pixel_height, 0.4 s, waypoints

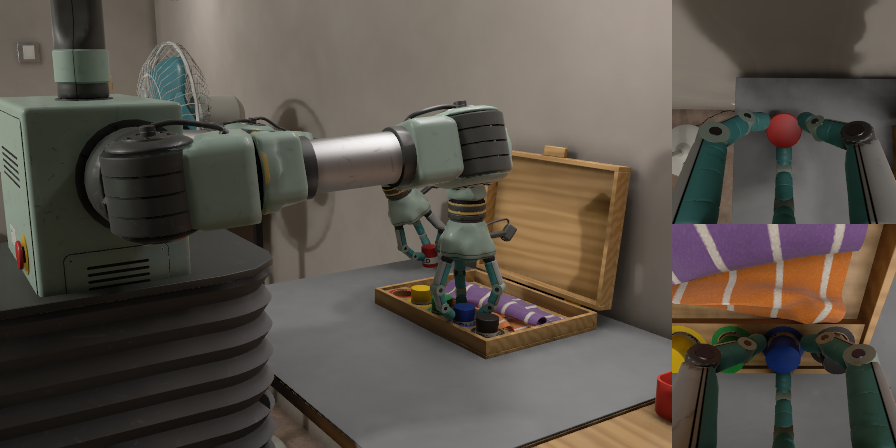R 204 404 1153, 0 100 0, 0 0 -100, 42, tips 0 -29 146, 25 14 146, -26 14 146. L 194 409 1563, 43 87 25, 81 -25 -53, 32, tips 0 24 146, 21 -12 146, -20 -12 146. Base. Camera 451, 0 22 98, 100 1 0

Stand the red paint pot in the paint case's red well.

R464299061500500499506t500496501i504503501m497503501 L427247042499501501485t500486494i483512492m515509493 B500500500
